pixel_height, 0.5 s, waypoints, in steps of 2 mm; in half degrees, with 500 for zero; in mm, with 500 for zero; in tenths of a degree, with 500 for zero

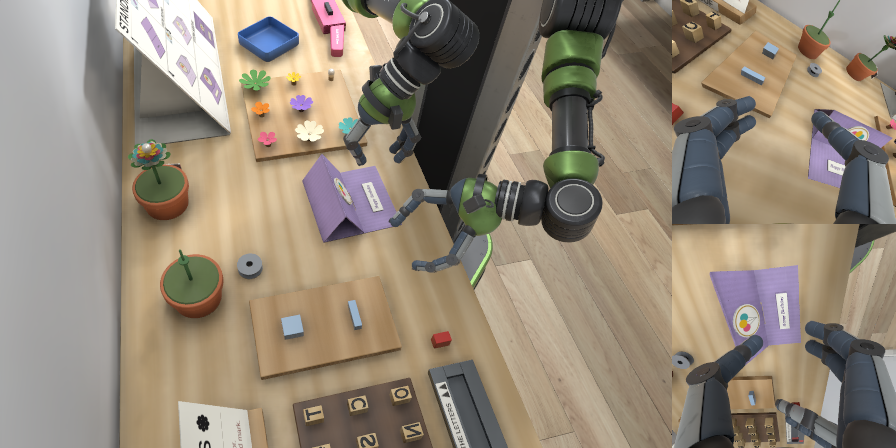R 98 644 614, 0 100 0, 96 0 28, 46, tips 0 -32 146, 12 31 147, -12 31 147. L 141 668 451, -82 51 -24, -44 -30 85, 61, tips 0 40 146, 12 -39 146, -12 -39 146. Base. Camera 1564, 3 81 58, 100 -4 0

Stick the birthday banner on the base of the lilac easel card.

done
